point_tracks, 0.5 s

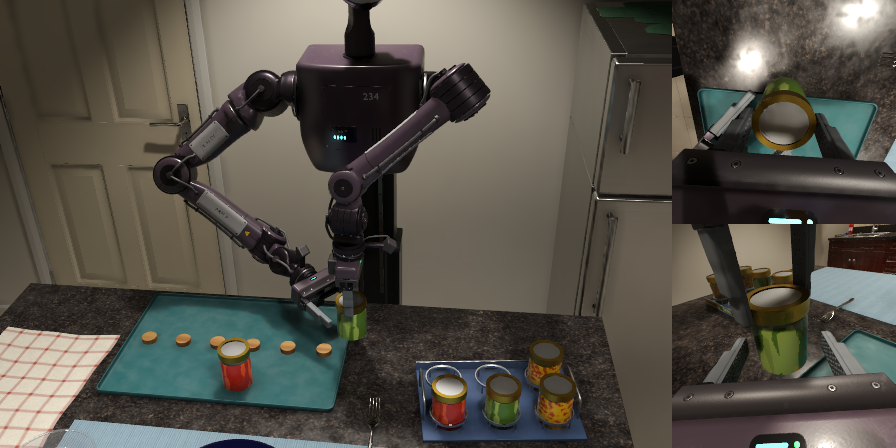R 15 201 1664, 65 52 -55, -75 36 -55, 84. L 34 170 1626, 5 87 49, -16 50 -85, 69. Base. Camera 1101, -4 -87 -49
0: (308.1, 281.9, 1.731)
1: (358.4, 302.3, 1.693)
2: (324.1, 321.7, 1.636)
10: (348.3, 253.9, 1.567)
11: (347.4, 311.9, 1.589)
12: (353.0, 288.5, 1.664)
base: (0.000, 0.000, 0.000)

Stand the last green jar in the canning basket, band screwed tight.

0: (261.1, 286.6, 1.736)
1: (310.3, 307.1, 1.698)
2: (274.4, 326.5, 1.641)
10: (402.5, 258.5, 1.504)
11: (401.1, 317.0, 1.531)
12: (403.8, 295.8, 1.596)
